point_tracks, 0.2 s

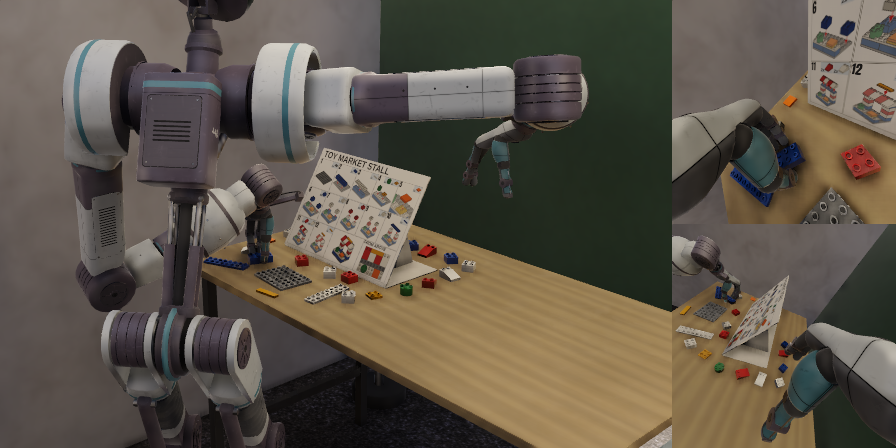R 366 -95 2018, -10 97 24, -50 -25 83, 119, tips 21 -14 152, 30 130 154, 6 130 155. L -205 77 2279, -1 95 31, 32 30 -90, 46, tips 22 -25 153, 30 -91 155, 6 -91 154. Base. Camera 826, 0 -95 -32
0: (493.8, 134.4, 1.989)
1: (506.0, 190.0, 1.960)
2: (468.7, 177.8, 2.076)
3: (0.021, -0.014, 0.152)
4: (0.030, 0.130, 0.154)
5: (0.006, 0.130, 0.155)
10: (258.9, 209.2, 2.242)
11: (262.8, 255.3, 2.249)
12: (257.0, 247.4, 2.309)
13: (0.022, -0.025, 0.153)
14: (0.030, -0.091, 0.155)
15: (0.006, -0.091, 0.154)
base: (0.000, 0.000, 0.000)

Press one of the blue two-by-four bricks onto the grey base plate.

0: (493.8, 134.3, 1.990)
1: (505.9, 190.0, 1.960)
2: (468.8, 177.7, 2.076)
10: (258.9, 209.6, 2.242)
11: (262.8, 255.7, 2.250)
12: (257.0, 247.7, 2.309)
13: (0.022, -0.024, 0.153)
14: (0.030, -0.091, 0.154)
